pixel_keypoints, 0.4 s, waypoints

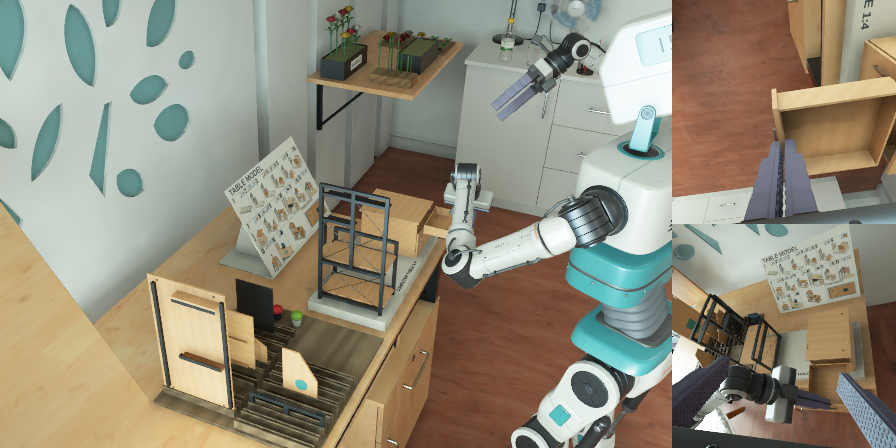R 453 -314 1946, -75 63 20, 32 7 95, 128. L 397 -4 2091, 18 49 85, -92 -22 33, 4. Base. Camera 1248, 2 -85 -52

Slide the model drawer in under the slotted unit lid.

R696286500 L615460508614491507618493508 B500500500
